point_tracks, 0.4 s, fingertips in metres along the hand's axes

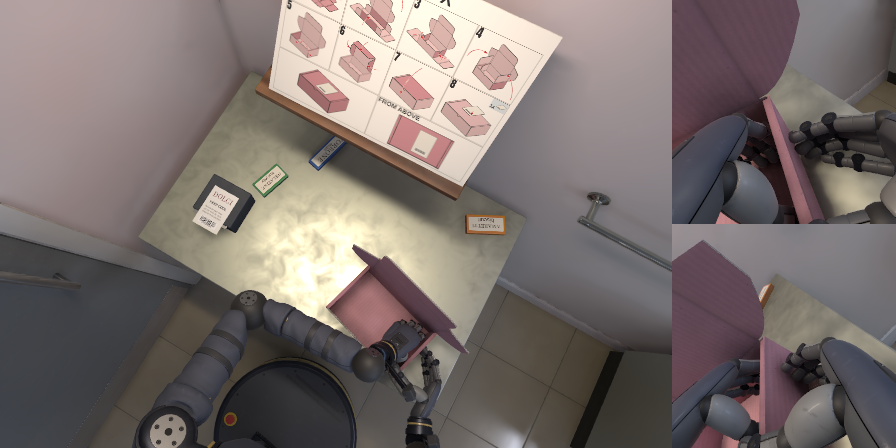R 190 344 1125, -48 -81 34, 86 -37 35, 79, tips 30 -2 124, 21 93 126, 2 91 125, -13 95 122, -27 95 107. L 189 324 1160, 17 41 90, -70 69 -18, 54, tips 15 -13 124, 19 -84 126, 4 -82 125, -13 -83 122, -27 -85 109. Base. Camera 1231, 0 -22 -98
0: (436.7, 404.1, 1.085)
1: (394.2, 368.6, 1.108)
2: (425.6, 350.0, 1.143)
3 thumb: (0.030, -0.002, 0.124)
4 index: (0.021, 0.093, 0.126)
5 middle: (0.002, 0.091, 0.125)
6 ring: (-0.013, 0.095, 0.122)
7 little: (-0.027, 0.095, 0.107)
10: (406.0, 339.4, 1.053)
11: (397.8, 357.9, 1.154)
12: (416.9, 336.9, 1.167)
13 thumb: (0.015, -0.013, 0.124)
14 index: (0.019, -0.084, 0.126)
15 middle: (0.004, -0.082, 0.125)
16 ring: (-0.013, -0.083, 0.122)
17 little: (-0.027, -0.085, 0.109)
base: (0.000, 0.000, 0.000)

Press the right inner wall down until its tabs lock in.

0: (436.9, 405.3, 1.078)
1: (394.3, 369.0, 1.106)
2: (426.7, 350.9, 1.138)
3 thumb: (-0.004, 0.002, 0.122)
4 index: (0.021, 0.097, 0.125)
5 middle: (0.004, 0.096, 0.125)
6 ring: (-0.013, 0.098, 0.122)
7 little: (-0.028, 0.097, 0.106)
10: (406.3, 339.2, 1.053)
11: (397.9, 358.1, 1.153)
12: (417.6, 336.8, 1.167)
13 thumb: (0.015, -0.011, 0.124)
14 index: (0.023, -0.082, 0.125)
